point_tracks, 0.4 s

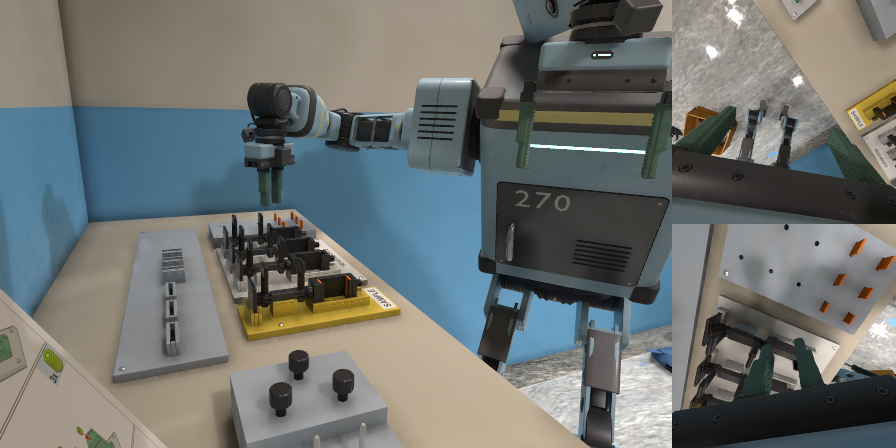R -143 -55 926, -3 96 26, 53 -21 82, 26. L 270 -68 462, -2 96 27, -87 -15 47, 110. Base. Camera 300, 2 -96 -27
0: (269.3, 142.4, 0.894)
1: (262.8, 199.5, 0.907)
2: (276.6, 196.2, 0.945)
10: (602.7, 42.7, 0.430)
11: (517.8, 156.1, 0.492)
12: (654.2, 165.9, 0.432)
base: (0.000, 0.000, 0.000)

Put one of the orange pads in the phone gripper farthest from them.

0: (279.7, 152.6, 0.954)
1: (280.5, 206.6, 0.964)
2: (279.4, 202.2, 1.007)
10: (602.6, 42.5, 0.430)
11: (517.8, 156.1, 0.492)
12: (654.2, 165.7, 0.431)
